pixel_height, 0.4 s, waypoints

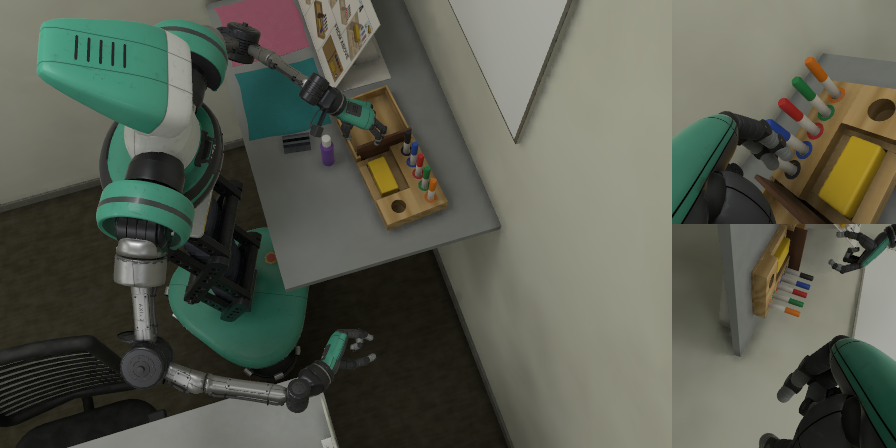R 14 1586 380, 90 42 12, -13 -1 99, 17, tips 15 24 124, 15 69 126, 6 44 74, -10 40 66, -21 39 59. L 9 1575 939, 9 100 1, -98 9 16, 60, tips 15 -9 124, 24 -84 125, 6 -84 125, -10 -40 66, -22 -39 59. Base. Camera 1761, -4 92 40, 100 4 0

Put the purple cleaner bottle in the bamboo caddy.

R368346174500500500499t500500500i500500500m500499500r500500500l500499499 L341122230501554506501t500500500m500500500r500500500l500500500
